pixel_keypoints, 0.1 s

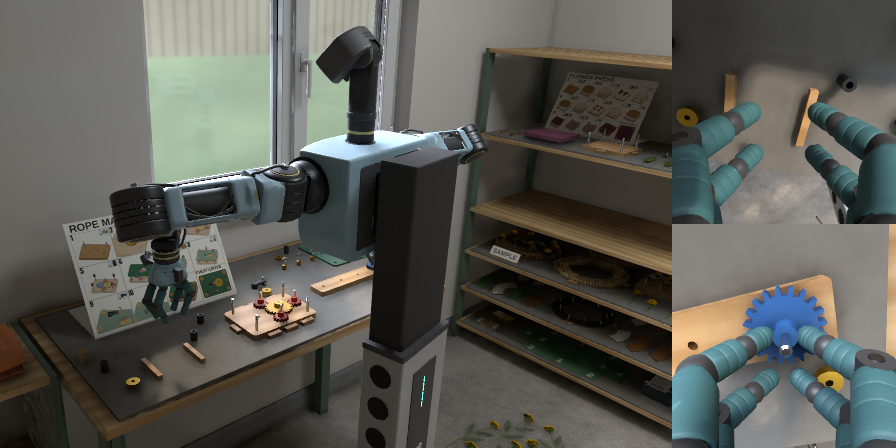R 141 124 1926, -4 94 34, 88 -13 47, 15, tips 18 -15 131, 19 17 132, -19 12 131, -19 -12 131. L -394 208 1410, -4 94 34, 61 -25 76, 33, tips 19 25 131, 19 -25 131, -19 -25 131, -19 25 131. Base. Camera 820, 4 -94 -34

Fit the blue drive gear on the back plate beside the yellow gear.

R545502499540555501545553498t500518492i500475488m500479489r500522488 L331560500344622502324636498t500500500i500500500m500500500r500500500 B500500500
